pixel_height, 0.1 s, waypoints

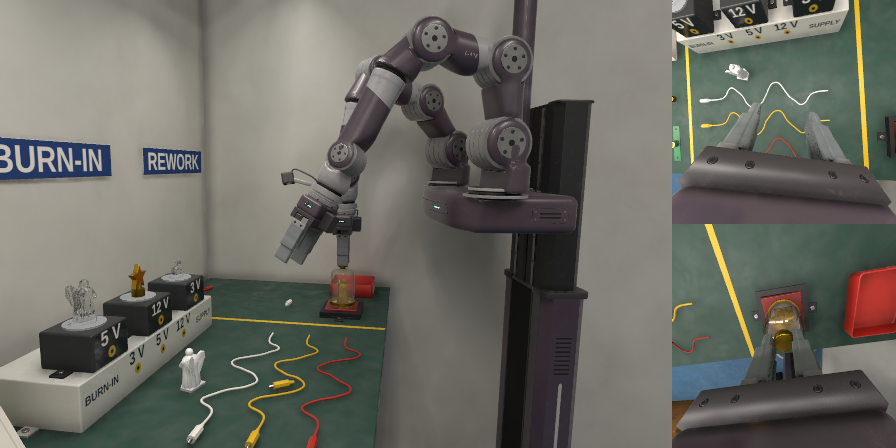R 23 249 1179, 1 100 0, 11 0 99, 26. L -87 183 898, -49 87 -4, 35 24 90, 61. Camera 393, 0 13 99, 100 -1 0

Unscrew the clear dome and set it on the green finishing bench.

R342259144500477500474 L286258205500489502500
